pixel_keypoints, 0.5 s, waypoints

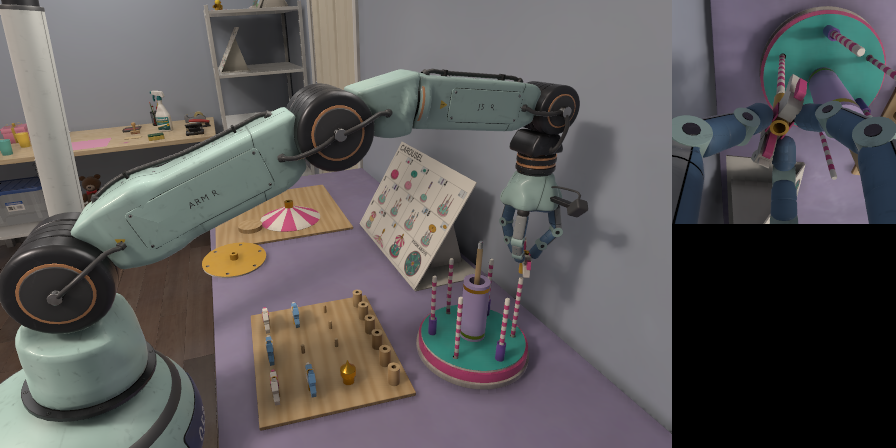R 334 48 770, 6 91 42, -99 0 13, 18, tips 0 -17 147, 14 9 146, -15 8 147. Base. Camera 616, -5 -90 -42

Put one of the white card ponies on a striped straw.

R687511545688596545670596544t500502500i500499500m500499500 B500500500
